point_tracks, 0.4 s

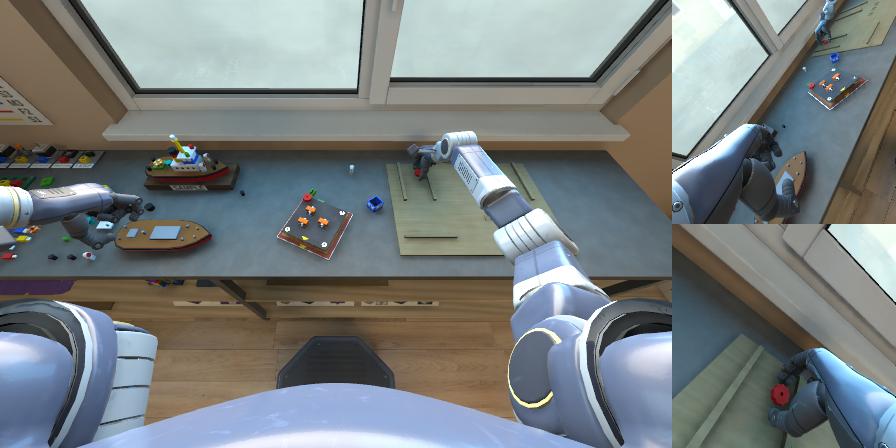R 299 -188 840, 0 54 84, -1 -84 54, 41, tips 15 19 124, 23 75 125, 6 75 126, -10 40 66, -22 39 60. L -420 12 467, 1 54 84, -48 74 -47, 21, tips 17 -22 107, 17 -72 108, 6 -43 74, -10 -40 66, -21 -39 60. Base. Head 0 57. Camera 632, 0 -54 -84
0: (429.6, 143.3, 0.739)
1: (419.9, 177.1, 0.824)
2: (416.5, 164.9, 0.857)
3: (0.015, 0.019, 0.124)
4: (0.023, 0.075, 0.125)
5: (0.006, 0.075, 0.126)
6: (-0.010, 0.040, 0.066)
7: (-0.022, 0.039, 0.060)
10: (66.4, 189.2, 0.366)
11: (115.5, 236.7, 0.457)
12: (133.9, 221.4, 0.476)
13: (0.017, -0.022, 0.107)
14: (0.017, -0.072, 0.108)
15: (0.006, -0.043, 0.074)
16: (-0.010, -0.040, 0.066)
17: (-0.021, -0.039, 0.060)
base: (0.000, 0.000, 0.000)
head: (0.000, 1.000)

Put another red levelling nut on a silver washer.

0: (429.8, 143.3, 0.739)
1: (419.7, 175.9, 0.827)
2: (417.0, 165.9, 0.854)
3: (0.015, 0.024, 0.124)
4: (0.023, 0.070, 0.125)
5: (0.006, 0.068, 0.126)
7: (-0.021, 0.039, 0.060)
10: (66.5, 189.3, 0.366)
11: (115.5, 236.7, 0.457)
12: (133.9, 221.4, 0.476)
15: (0.006, -0.043, 0.075)
16: (-0.010, -0.041, 0.067)
17: (-0.021, -0.038, 0.059)
